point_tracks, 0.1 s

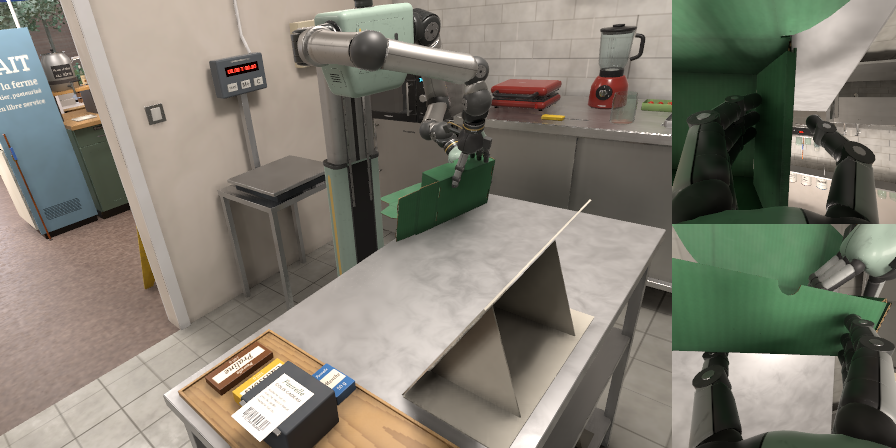R 403 -168 1373, 11 69 72, 64 -60 48, 126, tips 0 -76 145, 23 74 146, 0 74 147, -23 74 146. L 478 -140 1498, 44 79 -43, 88 -29 37, 54, tips 0 36 145, 23 -33 146, 0 -36 147, -23 -41 147. Base. Camera 1516, -11 -89 -44
0: (471.1, 135.4, 1.288)
1: (454.7, 181.3, 1.338)
2: (478.4, 155.4, 1.409)
3: (0.000, -0.076, 0.145)
4: (0.023, 0.074, 0.146)
5: (0.000, 0.074, 0.147)
6: (-0.023, 0.074, 0.146)
10: (458.4, 155.0, 1.550)
11: (486.8, 178.3, 1.511)
12: (469.9, 183.9, 1.484)
13: (0.000, 0.036, 0.145)
14: (0.023, -0.033, 0.146)
15: (0.000, -0.036, 0.147)
16: (-0.023, -0.041, 0.147)
base: (0.000, 0.000, 0.000)

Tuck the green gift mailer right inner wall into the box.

0: (471.3, 137.4, 1.294)
1: (453.5, 182.9, 1.341)
2: (477.2, 158.6, 1.416)
3: (0.000, -0.075, 0.145)
4: (0.023, 0.073, 0.146)
5: (0.000, 0.073, 0.147)
6: (-0.023, 0.054, 0.152)
10: (459.5, 157.7, 1.559)
11: (488.7, 177.7, 1.502)
12: (472.5, 182.7, 1.479)
13: (0.000, 0.031, 0.145)
14: (0.023, -0.028, 0.146)
15: (0.000, -0.035, 0.147)
16: (-0.023, -0.041, 0.146)
base: (0.000, 0.000, -0.001)
